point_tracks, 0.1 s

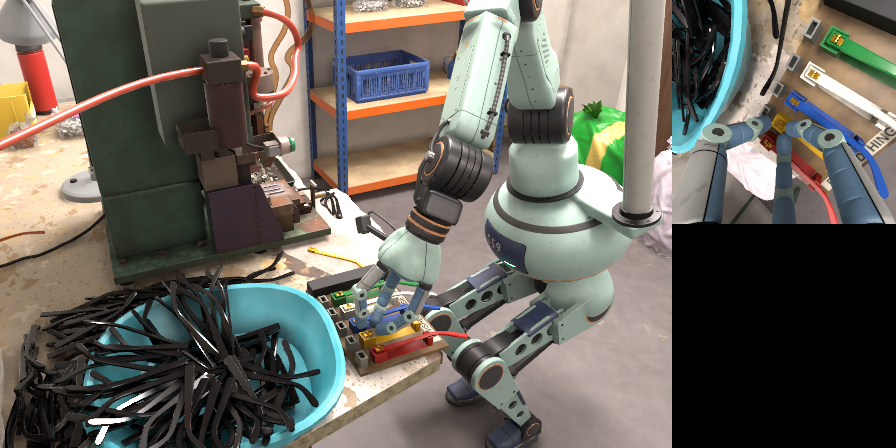R 60 144 863, -41 87 28, 82 22 52, 14, tips 0 -25 147, 9 5 147, -9 5 147. Base. Camera 593, -3 -87 -49
0: (412.6, 251.0, 0.830)
1: (366.8, 319.2, 0.854)
2: (385.0, 322.3, 0.872)
3: (0.000, -0.025, 0.147)
4: (0.009, 0.005, 0.147)
5: (-0.009, 0.005, 0.147)
base: (0.000, 0.000, 0.000)

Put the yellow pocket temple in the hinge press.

0: (413.1, 254.6, 0.833)
1: (367.6, 322.4, 0.858)
2: (385.5, 325.4, 0.875)
3: (0.000, -0.024, 0.147)
